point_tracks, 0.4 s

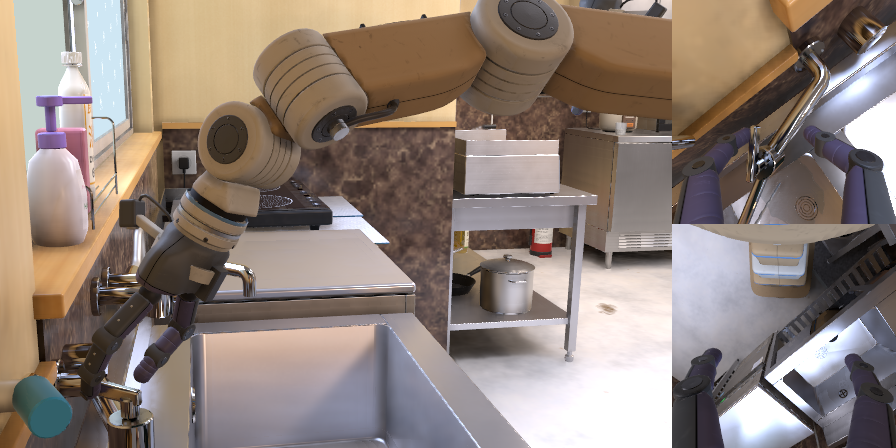R 375 -176 1085, 0 98 20, -57 16 -81, 126, tips 0 -74 146, 0 74 147. L -189 134 669, -50 85 18, 38 2 93, 53, tips 0 29 146, 0 -41 148. Camera 1250, 1 -98 -20
0: (598.6, 16.6, 1.061)
1: (606.2, 100.4, 1.144)
2: (576.9, 103.6, 1.026)
3: (0.000, -0.074, 0.146)
4: (0.000, 0.074, 0.147)
10: (186.4, 260.5, 0.648)
11: (149.6, 366.3, 0.703)
12: (97.4, 379.7, 0.635)
13: (0.000, 0.029, 0.146)
14: (0.000, -0.041, 0.148)

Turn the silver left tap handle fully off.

0: (598.6, 16.6, 1.061)
1: (606.1, 100.4, 1.144)
2: (576.8, 103.5, 1.027)
10: (206.3, 255.5, 0.650)
11: (172.9, 359.6, 0.706)
12: (131.5, 369.8, 0.660)
14: (0.000, -0.014, 0.143)
